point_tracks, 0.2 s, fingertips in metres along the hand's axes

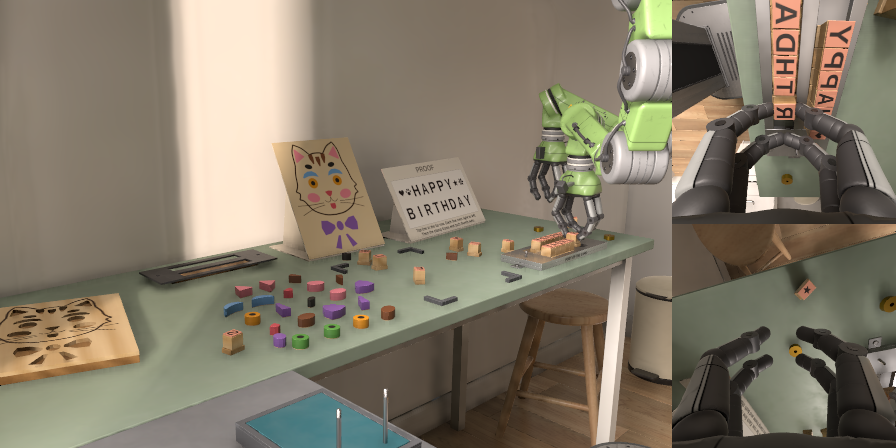R 578 -77 1799, 0 98 22, 48 19 -86, 28, tips 19 -22 147, 18 22 146, -18 22 146, -18 -22 146. L 565 19 1550, 5 96 26, -65 -17 74, 17, tips 19 17 145, 18 -16 146, -18 -4 142, -18 6 141. Base. Camera 1170, 0 -98 -22
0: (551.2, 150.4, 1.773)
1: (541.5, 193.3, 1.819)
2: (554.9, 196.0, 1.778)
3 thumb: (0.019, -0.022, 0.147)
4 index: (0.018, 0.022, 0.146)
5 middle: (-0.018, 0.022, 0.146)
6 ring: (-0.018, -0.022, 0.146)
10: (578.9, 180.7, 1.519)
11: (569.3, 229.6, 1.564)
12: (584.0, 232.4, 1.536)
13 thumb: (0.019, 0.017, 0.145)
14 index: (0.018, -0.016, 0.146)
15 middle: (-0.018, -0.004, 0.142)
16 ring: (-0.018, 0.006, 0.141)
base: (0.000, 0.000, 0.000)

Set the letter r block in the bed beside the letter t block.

0: (551.0, 150.7, 1.773)
1: (541.4, 193.6, 1.820)
2: (554.7, 196.3, 1.779)
5 middle: (-0.018, 0.021, 0.146)
10: (578.1, 181.9, 1.517)
11: (571.7, 231.2, 1.558)
12: (580.7, 233.0, 1.541)
13 thumb: (0.019, -0.007, 0.133)
14 index: (0.018, 0.018, 0.127)
15 middle: (-0.018, 0.016, 0.130)
16 ring: (-0.018, -0.015, 0.129)
